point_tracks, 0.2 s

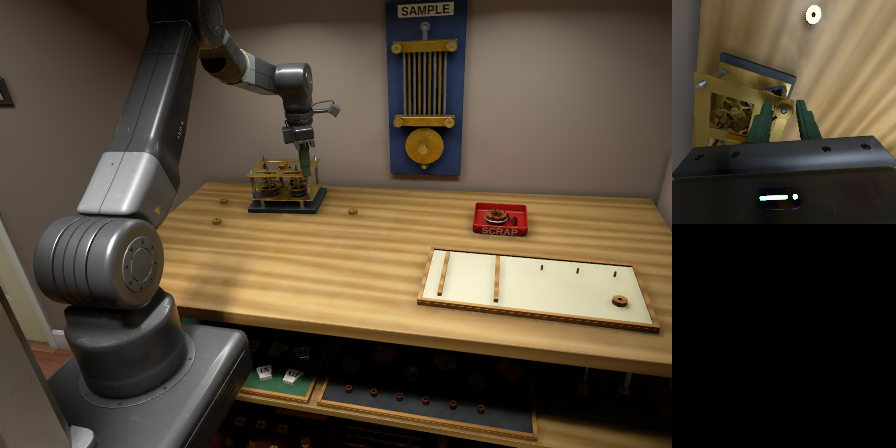R -77 -140 1268, 8 88 47, 20 45 -87, 30. Base. Camera 592, -8 -88 -47
0: (299.3, 122.1, 1.212)
1: (303.2, 164.6, 1.290)
2: (306.1, 171.5, 1.246)
base: (0.000, 0.000, 0.000)

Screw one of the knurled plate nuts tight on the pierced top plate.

0: (299.1, 122.2, 1.211)
1: (304.1, 166.6, 1.277)
2: (305.3, 169.4, 1.259)
